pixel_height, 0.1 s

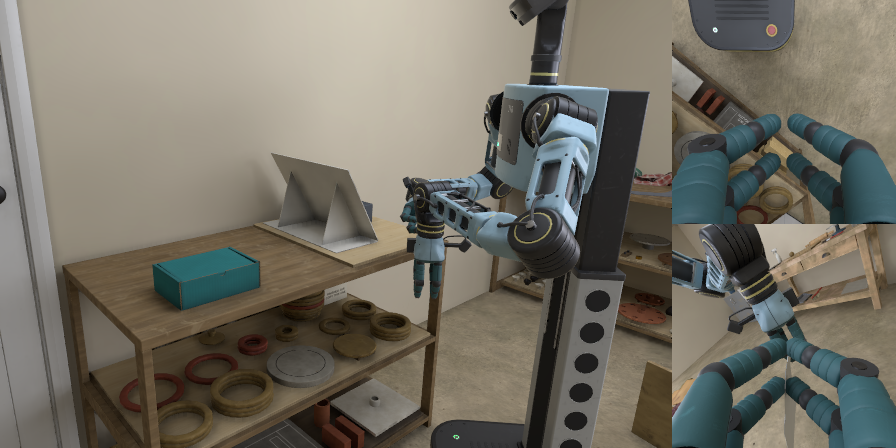R 226 366 1256, -11 15 -98, -86 47 17, 0, tips 19 -4 130, 19 9 130, -19 8 131, -19 -5 131. L 216 474 1079, 0 100 0, -9 0 -100, 4, tips 19 10 131, 19 -10 131, -19 -10 131, -19 10 131. Base. Camera 565, 1 28 96, 100 -2 0

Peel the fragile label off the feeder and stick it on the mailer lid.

R420222199500500500501t500502499i500496499m500495498r500505498 L425289092500500500501i500500500m500500500r500500500 B508508494
